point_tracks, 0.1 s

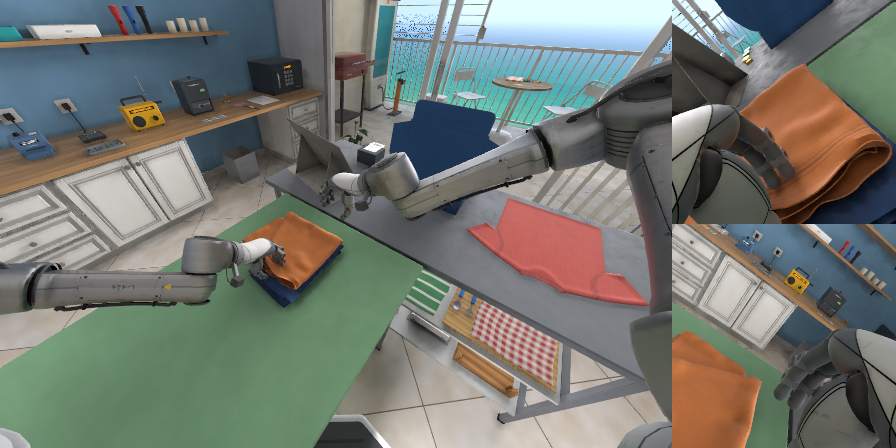R -4 -44 650, -19 58 79, -70 -64 30, 50, tips 13 18 134, 25 84 136, 7 84 135, -11 84 131. L -196 138 691, 8 66 75, -60 63 -49, 42, tips 14 -22 134, 25 -80 135, 6 -80 135, -12 -81 131. Base. Camera 636, 0 -73 -69
0: (342.4, 177.1, 0.555)
1: (342.1, 215.4, 0.640)
2: (325.2, 200.5, 0.661)
3: (0.013, 0.018, 0.134)
4: (0.025, 0.084, 0.136)
5: (0.007, 0.084, 0.135)
6: (-0.011, 0.084, 0.131)
10: (258.5, 245.1, 0.601)
11: (263.9, 275.2, 0.676)
12: (278.8, 260.5, 0.707)
13: (0.014, -0.022, 0.134)
14: (0.025, -0.080, 0.135)
15: (0.006, -0.080, 0.135)
16: (-0.012, -0.081, 0.131)
base: (0.000, 0.000, 0.000)

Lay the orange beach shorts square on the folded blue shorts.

0: (342.5, 177.2, 0.556)
1: (342.1, 215.5, 0.640)
2: (325.2, 200.5, 0.661)
6: (-0.011, 0.083, 0.131)
10: (259.1, 247.1, 0.606)
11: (264.5, 276.8, 0.681)
12: (279.2, 262.1, 0.711)
13: (0.014, -0.021, 0.134)
